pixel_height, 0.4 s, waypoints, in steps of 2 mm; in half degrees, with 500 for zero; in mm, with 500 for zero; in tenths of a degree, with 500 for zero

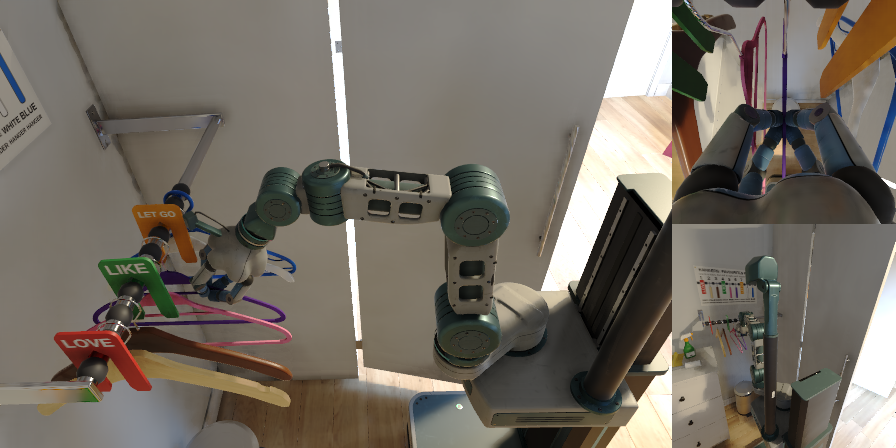R -280 600 560, -63 78 3, 57 43 70, 5, tips 0 -12 157, 13 0 156, 0 12 157, -12 0 157. Base. Camera 1767, -5 64 77, 100 8 0

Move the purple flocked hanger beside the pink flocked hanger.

R210287583500500500505t500497500i504500500m500504500r496500500 B500500500
